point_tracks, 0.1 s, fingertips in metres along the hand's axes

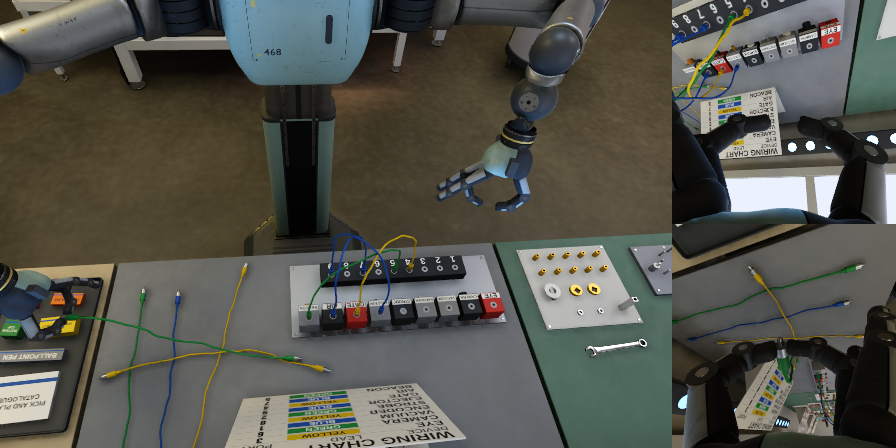R -553 194 846, 29 58 76, 11 -81 57, 6, tips 0 -15 127, 23 86 142, 0 9 130, -23 78 145. L 319 -35 860, -13 80 58, 97 23 -10, 25, tips 0 22 129, 23 -102 129, 0 -20 130, -23 -103 129. Base. Camera 1049, 5 -56 -83
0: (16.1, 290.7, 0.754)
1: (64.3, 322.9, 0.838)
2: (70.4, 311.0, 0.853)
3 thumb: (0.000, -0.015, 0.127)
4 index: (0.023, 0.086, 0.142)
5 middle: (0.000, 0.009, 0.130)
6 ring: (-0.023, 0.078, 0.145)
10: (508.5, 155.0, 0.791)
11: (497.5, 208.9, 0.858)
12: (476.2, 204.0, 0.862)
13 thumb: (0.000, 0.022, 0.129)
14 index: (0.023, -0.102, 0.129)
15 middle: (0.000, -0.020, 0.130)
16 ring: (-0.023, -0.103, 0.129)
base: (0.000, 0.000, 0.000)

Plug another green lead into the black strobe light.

0: (16.7, 293.4, 0.754)
1: (65.7, 323.7, 0.840)
2: (70.3, 314.6, 0.852)
3 thumb: (0.000, 0.000, 0.119)
4 index: (0.023, 0.087, 0.141)
5 middle: (0.000, -0.017, 0.109)
10: (509.0, 157.8, 0.789)
11: (497.8, 211.4, 0.857)
12: (476.5, 206.6, 0.861)
14 index: (0.023, -0.103, 0.130)
15 middle: (0.000, -0.020, 0.131)
base: (-0.039, -0.008, 0.000)
